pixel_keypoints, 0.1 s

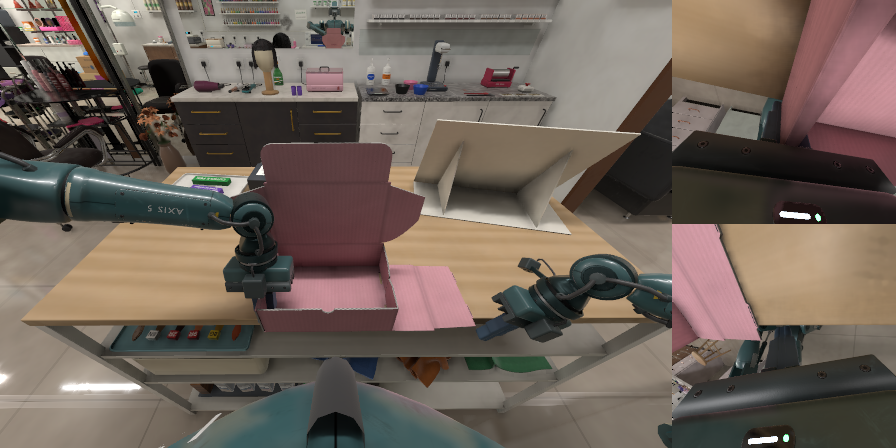R 293 214 470, -45 67 59, 89 34 29, 0. L -134 176 464, 0 92 39, 100 -1 1, 9. Base. Head 0 41. Camera 1298, 0 -75 -66

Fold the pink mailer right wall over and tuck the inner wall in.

R702622514640661510650665514 L424557512436638499424638500 B500500500 E499500
